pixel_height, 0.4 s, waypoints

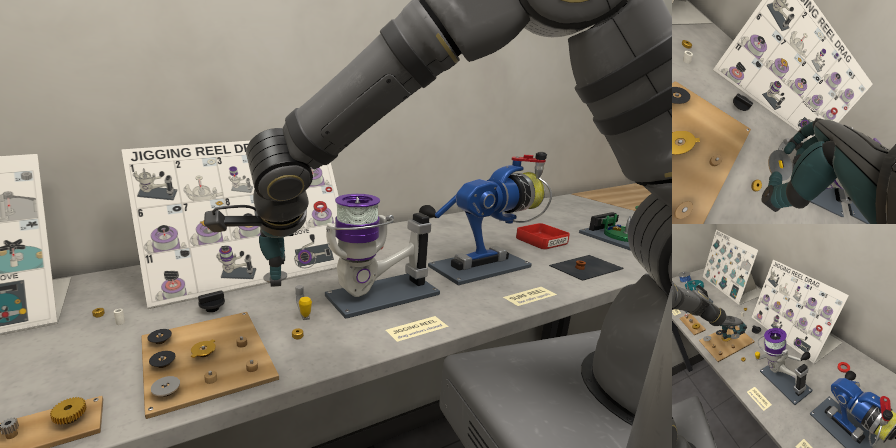R -92 279 565, 0 100 0, -15 0 99, 18, tips 14 17 91, 14 59 92, 5 37 57. Base. Camera 390, 0 33 95, 100 1 0

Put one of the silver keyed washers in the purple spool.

R312206204499443499496t500502499i500497499m500500500 B500500500
